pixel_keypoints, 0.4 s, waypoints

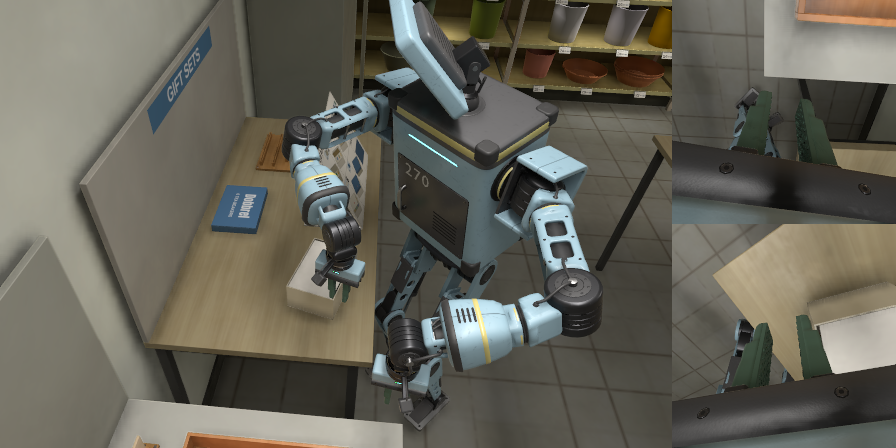R 7 178 1270, -2 74 67, -92 -27 27, 24. L 129 377 1085, -2 74 67, -97 -19 17, 24. Base. Camera 1162, 2 -74 -67

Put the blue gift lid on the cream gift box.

R502553501509607501493599501 L563713500547755500567761501 B497462397
